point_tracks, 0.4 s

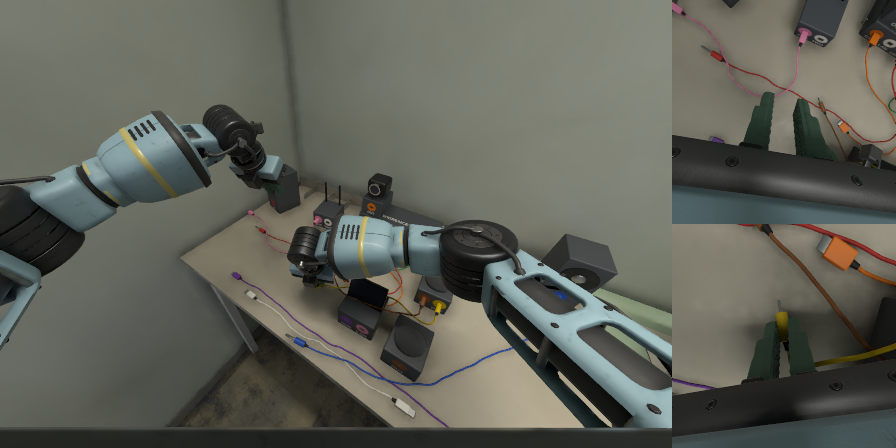R -51 169 653, 6 57 82, 98 14 -17, 10. L -164 -92 601, 15 38 92, 95 19 -23, 21. Base. Head 0 40. Camera 591, 0 -76 -64
0: (311.6, 263.6, 0.555)
1: (312.5, 279.9, 0.656)
2: (322.6, 281.8, 0.651)
10: (252.2, 160.5, 0.491)
11: (280.8, 190.0, 0.596)
12: (267.1, 187.6, 0.606)
base: (0.000, 0.000, 0.000)
head: (0.001, 0.701)

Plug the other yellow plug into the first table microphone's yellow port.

0: (328.5, 240.2, 0.553)
1: (330.1, 260.4, 0.653)
2: (336.7, 262.4, 0.648)
10: (252.3, 160.6, 0.491)
11: (280.8, 190.0, 0.596)
12: (267.1, 187.6, 0.606)
